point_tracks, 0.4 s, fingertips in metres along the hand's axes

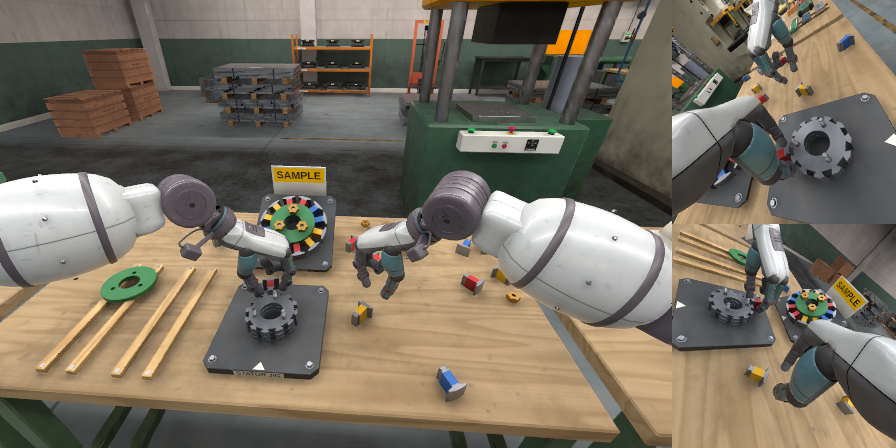R 83 125 638, 0 85 53, -72 -37 59, 14, tips 21 34 153, 23 82 155, 8 55 93. L -138 132 662, 0 83 56, -94 19 -29, 17, tips 22 -31 153, 23 -82 155, 9 -55 89. Base. Head 4 32. Camera 518, 0 -85 -53
0: (379.6, 235.6, 0.575)
1: (381.7, 287.9, 0.628)
2: (368.7, 280.1, 0.648)
3 thumb: (0.021, 0.034, 0.153)
4 index: (0.023, 0.082, 0.155)
5 middle: (0.008, 0.055, 0.093)
10: (263.3, 240.2, 0.595)
11: (261.8, 287.1, 0.657)
12: (279.0, 282.9, 0.668)
13 thumb: (0.022, -0.031, 0.153)
14 index: (0.023, -0.082, 0.155)
15 middle: (0.009, -0.055, 0.089)
base: (0.000, 0.000, 0.000)
head: (0.068, 0.557)

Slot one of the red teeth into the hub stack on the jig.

0: (379.6, 235.7, 0.575)
1: (381.7, 287.9, 0.628)
2: (368.8, 280.1, 0.648)
5 middle: (0.008, 0.054, 0.093)
10: (260.6, 228.3, 0.580)
11: (259.8, 277.3, 0.642)
12: (276.0, 273.5, 0.652)
13 thumb: (0.022, -0.034, 0.153)
15 middle: (0.009, -0.054, 0.092)
